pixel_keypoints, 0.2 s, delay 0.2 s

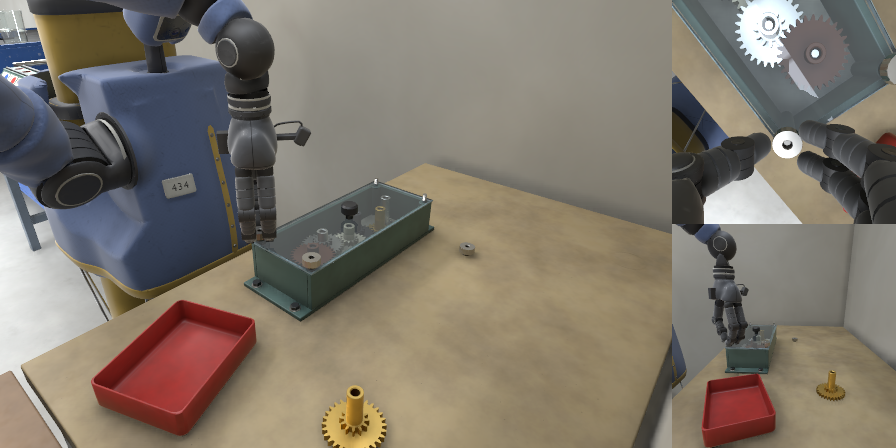R -123 -1 740, -1 88 48, 16 48 -86, 24, tips 0 -23 176, 15 23 178, -15 23 178. Base. Camera 1283, 0 -88 -48

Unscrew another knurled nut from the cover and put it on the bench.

R419392501434489498414507503t500498501i500502500m500501500 B500500500
